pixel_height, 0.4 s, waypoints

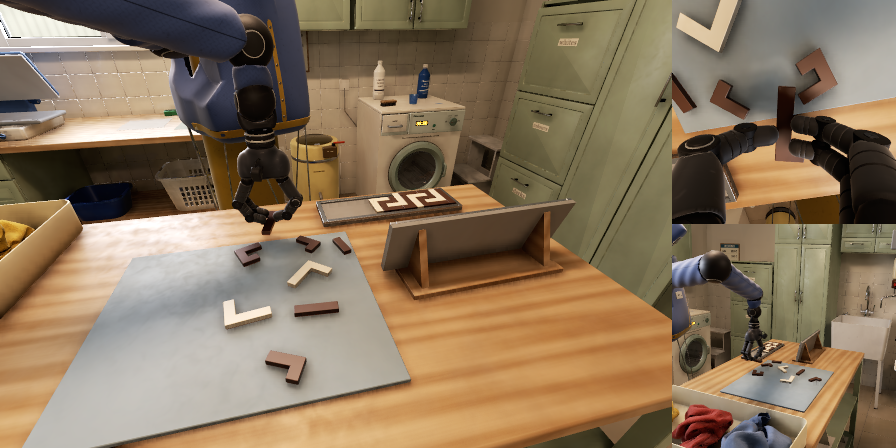R -158 364 629, 0 100 -1, -100 0 3, 12, tips 0 -18 159, 15 17 160, -15 17 160. Camera 430, -1 52 86, 100 1 0

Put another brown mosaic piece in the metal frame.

R312204070502433499488t500505498i500496498m500496498
